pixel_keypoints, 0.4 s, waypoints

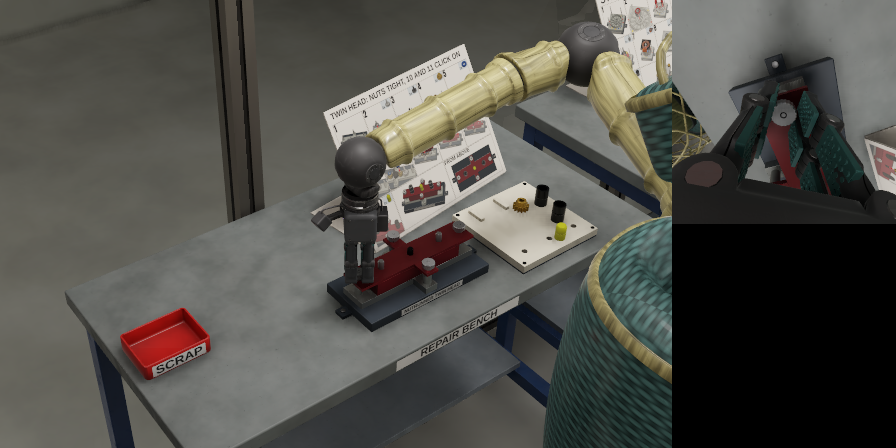R 42 80 1743, 0 80 61, -3 -61 79, 23. Base. Camera 1211, 0 -80 -60

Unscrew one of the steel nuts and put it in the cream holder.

R523487501522579499521551503 B500500500
